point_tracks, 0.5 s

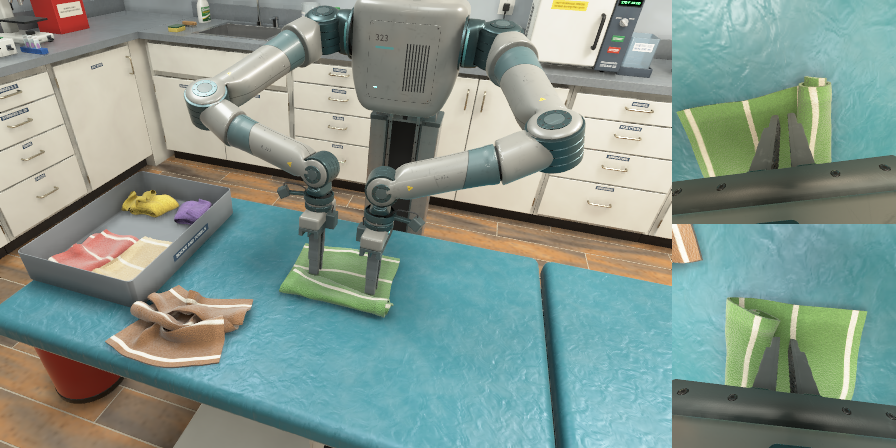R -51 106 1091, -6 88 47, 30 -44 85, 14. L 84 148 1038, -6 88 48, -31 44 -84, 13. Base. Camera 724, 3 -83 -56
0: (316.7, 223.2, 1.034)
1: (312.3, 269.0, 1.077)
2: (317.0, 261.9, 1.106)
10: (375.5, 241.9, 0.981)
11: (368.7, 289.1, 1.024)
12: (372.1, 281.3, 1.052)
base: (0.000, 0.000, 0.000)

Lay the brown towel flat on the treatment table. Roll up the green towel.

0: (316.5, 227.3, 1.039)
1: (312.7, 271.9, 1.085)
2: (317.0, 265.2, 1.111)
10: (375.0, 245.4, 0.983)
11: (368.3, 292.0, 1.028)
12: (371.7, 284.0, 1.056)
